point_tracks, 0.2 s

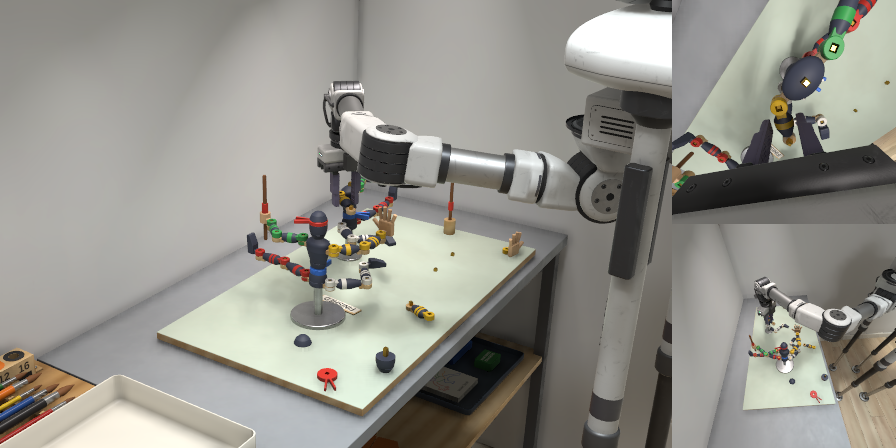R 20 -54 1908, 0 92 38, 93 -14 35, 33. Base. Camera 866, 1 -92 -38
0: (344.7, 144.3, 1.862)
1: (332.7, 199.5, 1.899)
2: (355.7, 196.3, 1.918)
base: (0.000, 0.000, 0.000)

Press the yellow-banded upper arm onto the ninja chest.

0: (344.7, 142.9, 1.861)
1: (331.6, 198.4, 1.897)
2: (356.8, 194.8, 1.917)
